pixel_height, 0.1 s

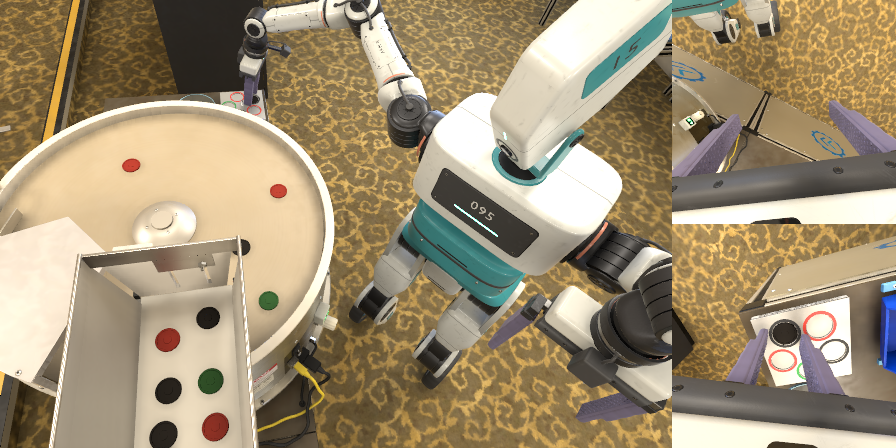R -184 947 1062, -15 99 3, -20 0 -98, 46. L 335 576 137, 0 100 0, 74 0 -67, 128. Base. Camera 975, 8 84 53, 100 -9 0

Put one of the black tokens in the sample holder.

R249091043500498500500 L540373398 B500500500
